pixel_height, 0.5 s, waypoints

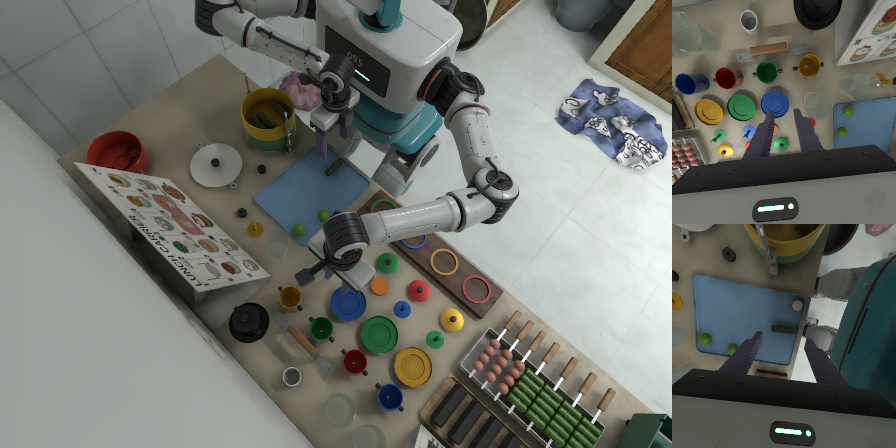R 28 920 649, 0 100 1, 66 -1 75, 79. L 37 867 253, 0 100 0, -73 0 69, 36. Base. Camera 1045, 3 91 41, 100 -4 0

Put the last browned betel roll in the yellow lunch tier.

R333165022498496500500 L337280178 B500500500
